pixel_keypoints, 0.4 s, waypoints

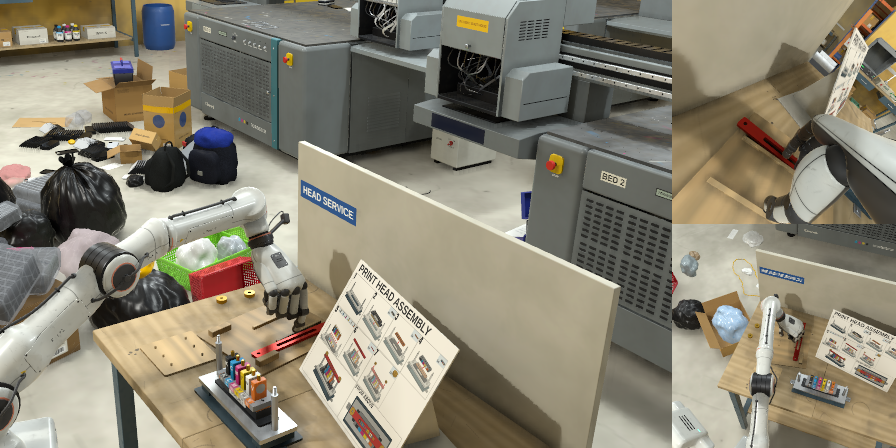R -132 235 2032, -11 89 45, 70 39 -59, 48, tips 22 19 176, 21 114 178, 9 62 106, -14 57 94, -31 56 85. Base. Camera 1055, 3 -92 -39

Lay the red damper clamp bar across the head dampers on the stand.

R451582499437633500457654498t500500500i500500500m500500500r500500500l500500500 B500500500
